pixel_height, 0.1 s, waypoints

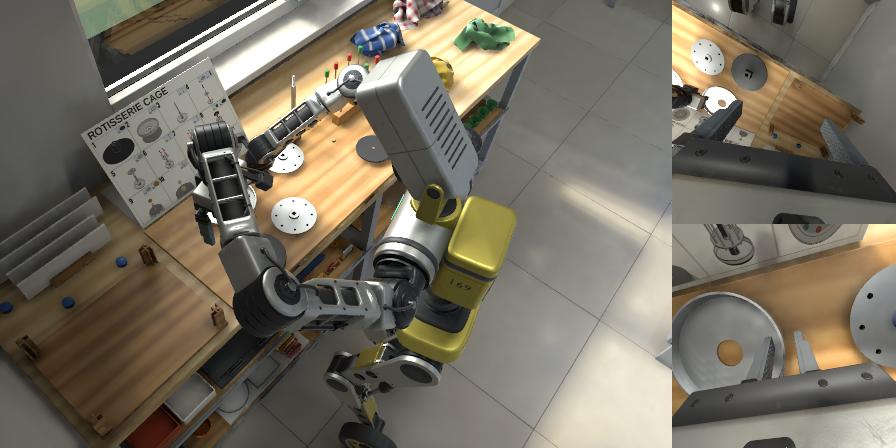R -173 1243 1023, -26 94 22, 64 0 77, 28. L -157 881 638, 0 100 0, -42 0 -91, 110. Base. Camera 1276, 5 81 58, 100 -7 0

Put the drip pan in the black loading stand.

R247182034499500500472 L225216395 B500500500
